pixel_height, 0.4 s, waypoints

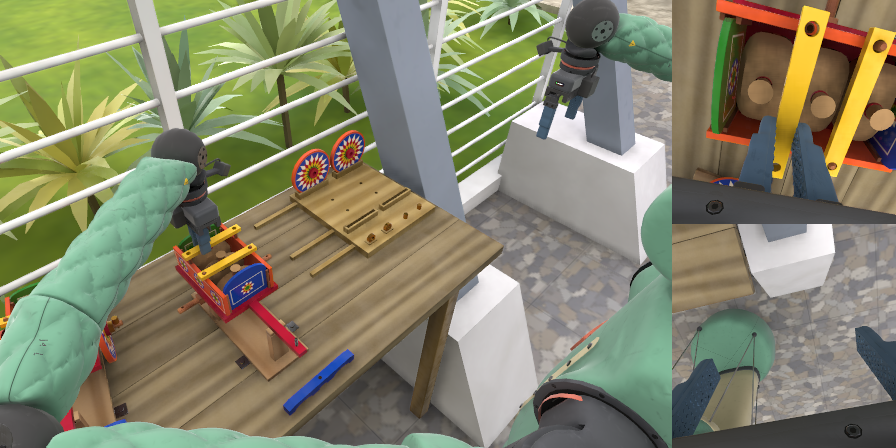R 473 531 910, 0 100 0, 73 0 68, 110. L -263 661 671, -1 100 0, 68 0 -73, 14. Base. Camera 833, 0 67 74, 100 0 0

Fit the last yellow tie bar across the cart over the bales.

R556121302500500500500 L202248160500500500486 B501500500
